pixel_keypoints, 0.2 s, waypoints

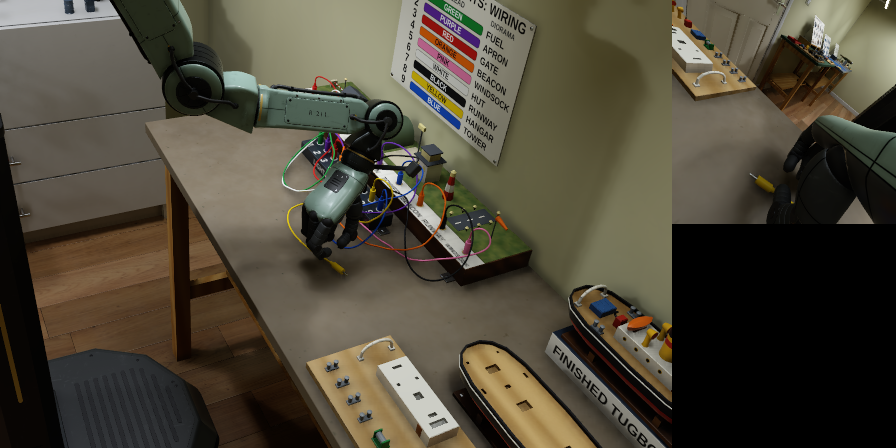R -6 52 1390, -7 82 56, -69 37 -62, 9, tips 22 36 128, 23 77 130, 8 52 90, -13 48 79. Base. Camera 916, 10 -79 -60

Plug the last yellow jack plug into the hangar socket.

R505477506502551505492557508t500502499i500497499m500500498r500500499 B500500500
